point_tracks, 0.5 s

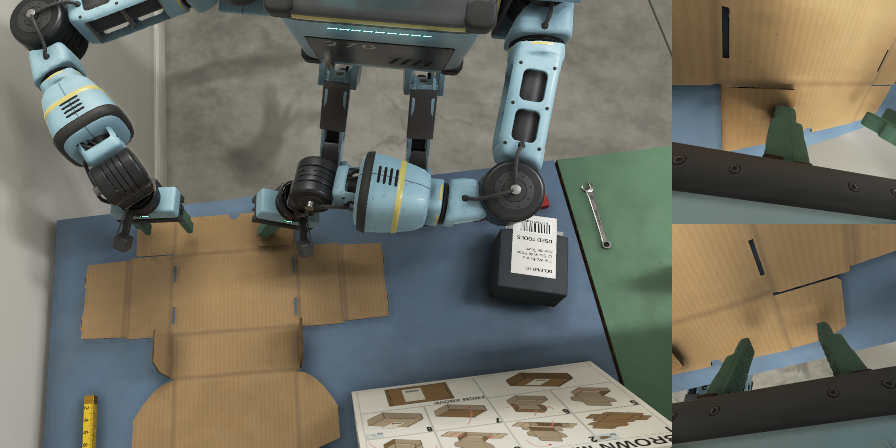R -316 6 1154, 10 38 92, -100 4 9, 70. L -135 11 1165, -48 36 80, -88 -17 -45, 0. Base. Camera 1098, -3 -39 -92
0: (141.7, 199.1, 1.044)
1: (190.1, 225.0, 1.150)
2: (143.3, 226.9, 1.158)
10: (290.7, 204.6, 1.069)
11: (258.8, 228.1, 1.161)
12: (268.7, 229.9, 1.170)
base: (0.000, 0.000, 0.000)

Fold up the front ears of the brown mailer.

0: (132.2, 201.8, 1.054)
1: (180.9, 227.1, 1.160)
2: (134.6, 229.1, 1.168)
10: (290.1, 208.9, 1.085)
11: (258.8, 231.8, 1.176)
12: (268.5, 233.4, 1.185)
